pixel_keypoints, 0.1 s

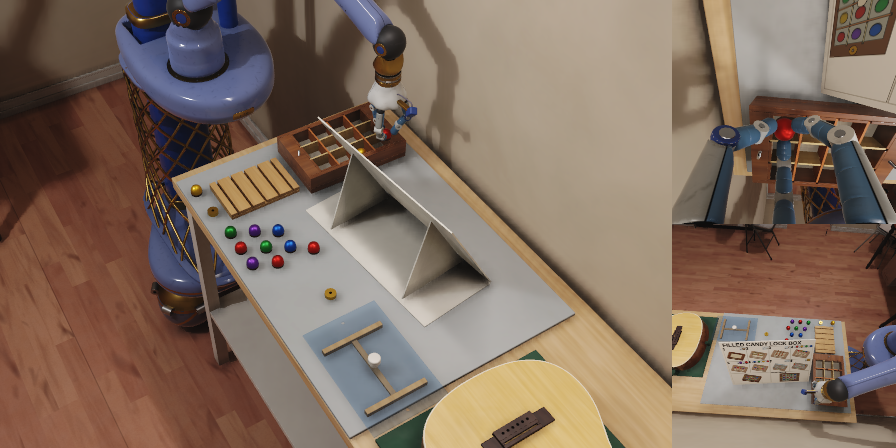R 120 -225 2022, 2 68 73, -100 8 -5, 20, tips 0 -18 147, 16 9 146, -16 9 147. Base. Camera 1441, 0 -68 -73

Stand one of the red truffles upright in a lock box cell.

R544298508547357508538358509t500504498i496498498m506497497 B500500500
